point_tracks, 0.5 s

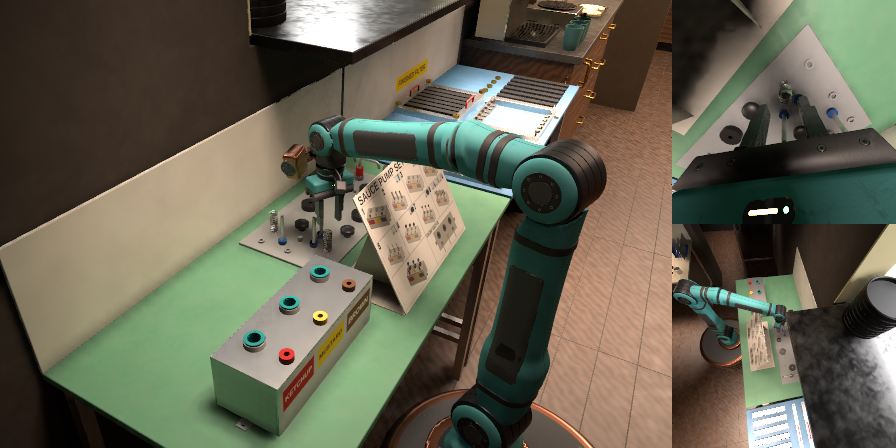R -17 -16 1416, -2 84 54, -86 26 -44, 42. Base. Camera 1666, 3 -84 -54
0: (329.0, 174.7, 1.352)
1: (338.6, 213.8, 1.430)
2: (317.5, 219.9, 1.403)
base: (0.000, 0.000, 0.000)

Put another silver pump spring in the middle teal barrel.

0: (328.8, 176.0, 1.354)
1: (338.5, 214.9, 1.433)
2: (317.4, 221.0, 1.406)
